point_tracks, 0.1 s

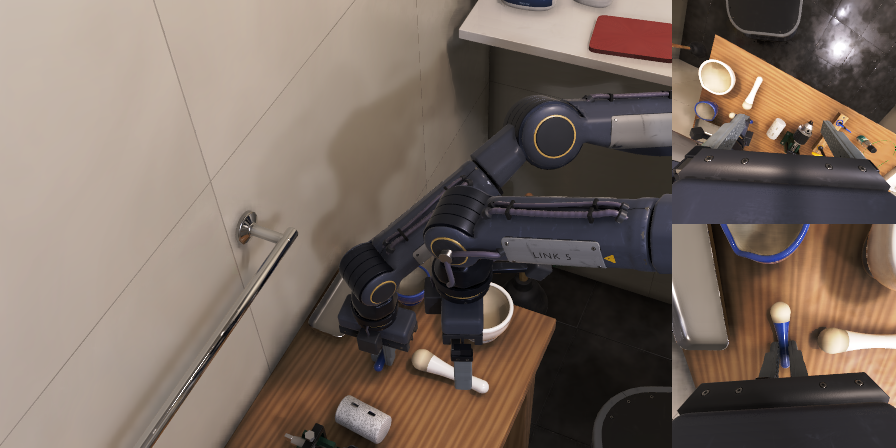R 75 209 1458, 12 62 78, 92 23 -33, 13. L 162 147 1161, 11 65 75, -9 76 -64, 110. Base. Camera 1256, -11 -65 -75
0: (375.2, 312.8, 1.365)
1: (372.5, 350.8, 1.463)
2: (391.6, 356.5, 1.452)
10: (461.4, 282.2, 1.070)
11: (462.2, 383.6, 1.119)
12: (462.6, 297.4, 1.202)
base: (0.000, 0.000, 0.000)

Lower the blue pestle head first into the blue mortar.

0: (377.9, 295.1, 1.360)
1: (375.6, 342.2, 1.448)
2: (388.1, 345.8, 1.441)
10: (461.9, 281.7, 1.070)
11: (462.5, 383.2, 1.119)
12: (462.9, 297.1, 1.202)
